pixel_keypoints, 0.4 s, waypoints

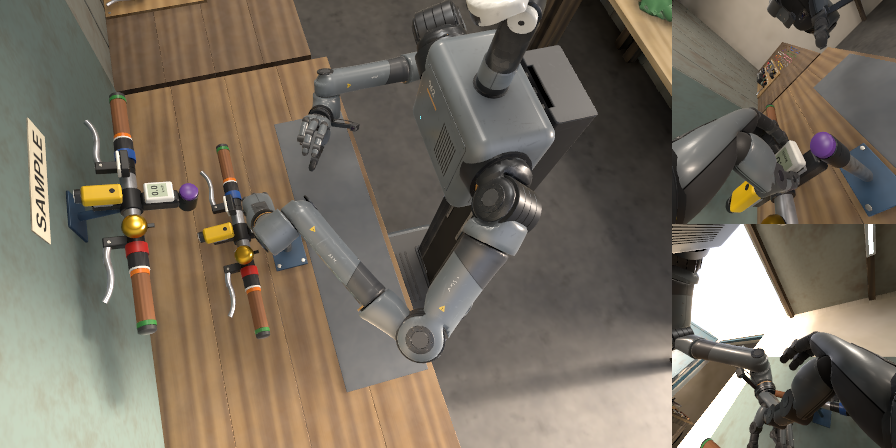R -57 -157 1216, -25 93 -26, -1 -27 -96, 70, tips 17 3 124, 28 90 125, 6 90 125, -13 40 66. L -183 -9 1250, -21 36 91, 33 90 -28, 34, tips 17 -19 123, 26 -70 125, 6 -70 125, -14 -43 56. Base. Camera 2210, 3 -41 -91

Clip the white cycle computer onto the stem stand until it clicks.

R488334500476412503474387497t500500500i500500500m500501500r500500499 L429466503427505506422483502t503474494i499513497m500514495r500500500 B500500500
